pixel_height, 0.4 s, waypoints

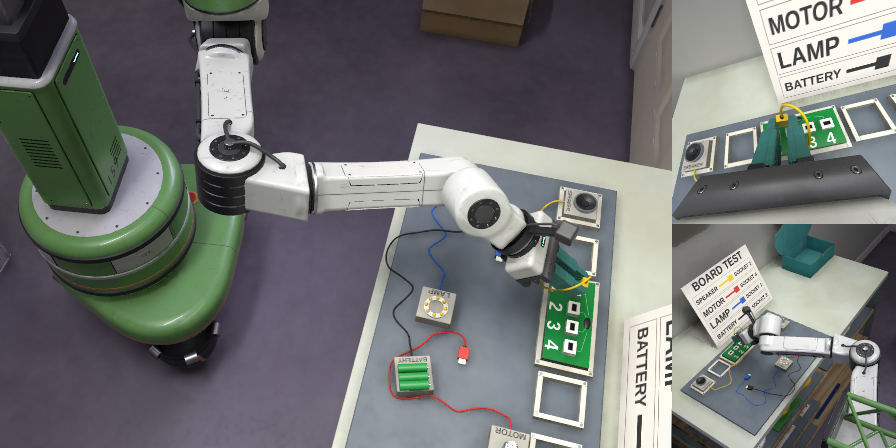R 343 961 518, 73 65 -21, -31 5 -95, 15. Camera 1075, -1 84 54, 100 2 0

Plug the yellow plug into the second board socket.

R569292085495495500486
